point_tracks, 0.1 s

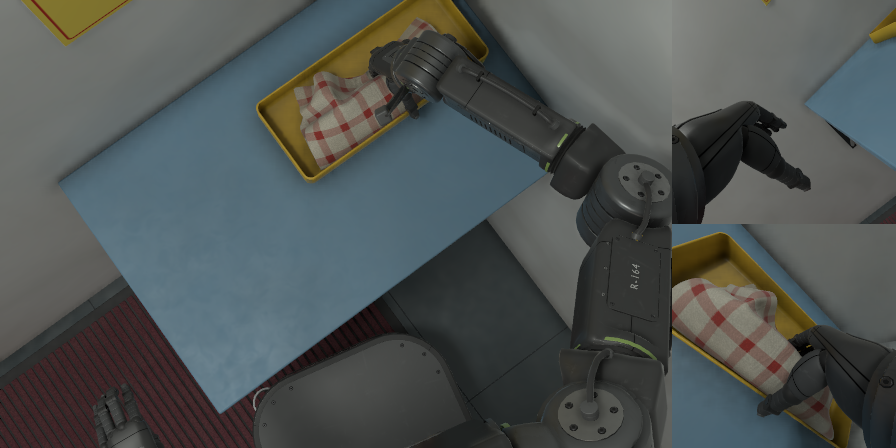R 86 -194 1294, 18 36 91, -55 -73 40, 80, tips 12 -7 104, 18 86 105, 3 86 105, -10 86 103, -23 85 87. L -265 256 1184, -25 -27 93, 43 83 35, 74, tips 13 5 105, 17 -80 107, 3 -83 105, -11 -83 102, -23 -82 89. Base. Camera 1296, -1 -12 -99
0: (383.0, 45.5, 1.185)
1: (414.3, 113.6, 1.274)
2: (374.5, 67.9, 1.314)
3: (0.012, -0.007, 0.104)
4: (0.018, 0.086, 0.105)
5: (0.003, 0.086, 0.105)
6: (-0.010, 0.086, 0.103)
7: (-0.023, 0.085, 0.087)
10: (141.1, 461.2, 1.073)
11: (154.6, 440.7, 1.201)
12: (118.9, 387.9, 1.168)
13: (0.013, 0.005, 0.105)
14: (0.017, -0.080, 0.107)
15: (0.003, -0.083, 0.105)
16: (-0.011, -0.083, 0.102)
17: (-0.023, -0.082, 0.089)
base: (0.000, 0.000, 0.000)

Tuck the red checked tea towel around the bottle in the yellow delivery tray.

0: (379.6, 39.5, 1.178)
1: (409.2, 106.4, 1.272)
2: (369.1, 59.2, 1.308)
3: (0.012, -0.006, 0.105)
5: (0.003, 0.085, 0.105)
7: (-0.023, 0.085, 0.088)
10: (141.3, 461.2, 1.073)
11: (154.7, 440.6, 1.201)
12: (119.1, 387.9, 1.168)
13: (0.013, 0.005, 0.104)
14: (0.017, -0.083, 0.106)
15: (0.004, -0.083, 0.105)
16: (-0.011, -0.083, 0.103)
17: (-0.024, -0.082, 0.089)
